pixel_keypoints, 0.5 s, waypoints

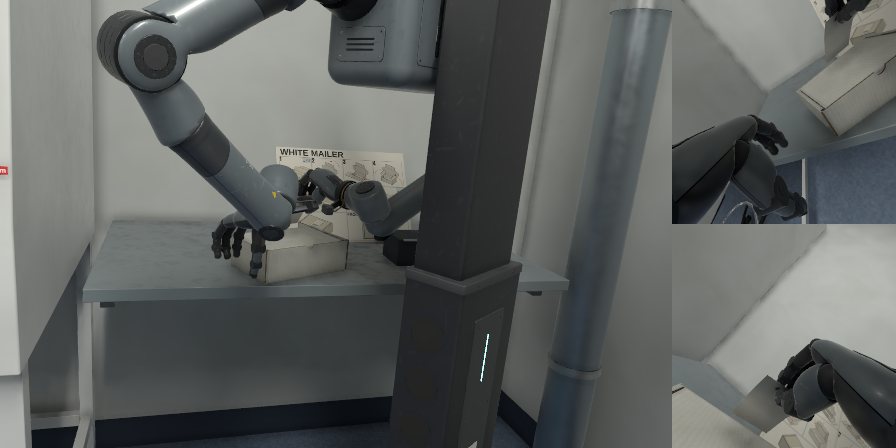R -82 -62 1340, -56 42 71, -33 -90 28, 0, tips 17 43 121, 24 55 123, 6 57 123, -13 53 120. L -190 75 1123, -18 92 35, 61 39 -69, 71, tips 17 -3 124, 28 -90 125, 6 -90 125, -16 -90 121. Base. Camera 1224, 8 -97 -22

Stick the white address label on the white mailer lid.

R493425501467466500464455500t501507498i500495498m500498499r500500500 L404479480407575482387547479t500500500i500501500m500500499r500500500 B500500500
